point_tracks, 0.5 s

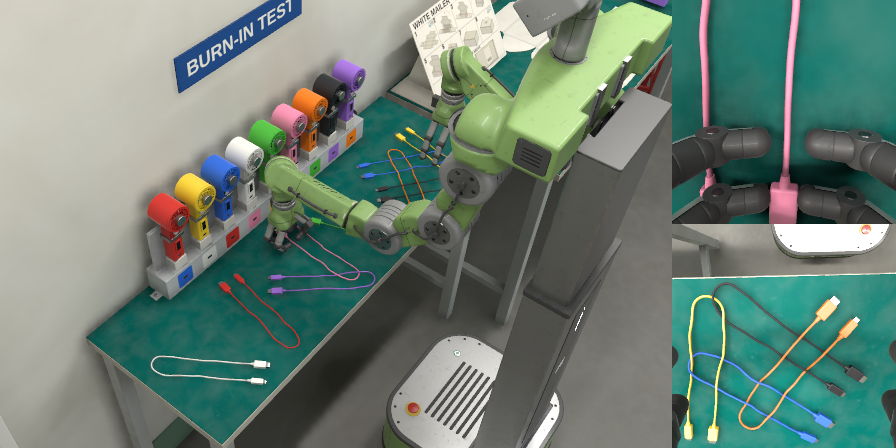R 287 -212 2052, -3 68 73, -61 57 -55, 126, tips 18 -74 147, 18 74 147, -18 74 147, -18 -74 147. L -124 44 2056, 3 65 76, -66 58 -47, 17, tips 18 18 129, 18 -15 129, -18 -15 129, -18 16 129. Base. Camera 1531, 3 -68 -73
0: (449.6, 106.7, 1.964)
1: (457.8, 128.9, 2.092)
2: (428.4, 157.0, 2.011)
3: (0.018, -0.074, 0.147)
4: (0.018, 0.074, 0.147)
5: (-0.018, 0.074, 0.147)
6: (-0.018, -0.074, 0.147)
10: (284.6, 209.5, 1.965)
11: (283.3, 243.7, 2.048)
12: (293.1, 235.3, 2.065)
13: (0.018, 0.018, 0.129)
14: (0.018, -0.015, 0.129)
15: (-0.018, -0.015, 0.129)
16: (-0.018, 0.016, 0.129)
base: (0.000, 0.000, 0.000)

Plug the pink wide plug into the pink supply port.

0: (449.5, 106.6, 1.964)
1: (457.7, 128.8, 2.092)
2: (428.3, 156.9, 2.011)
10: (284.7, 209.7, 1.967)
11: (283.4, 243.9, 2.049)
12: (293.3, 235.4, 2.067)
13: (0.018, 0.016, 0.131)
14: (0.018, -0.015, 0.130)
15: (-0.018, -0.019, 0.131)
16: (-0.018, 0.018, 0.131)
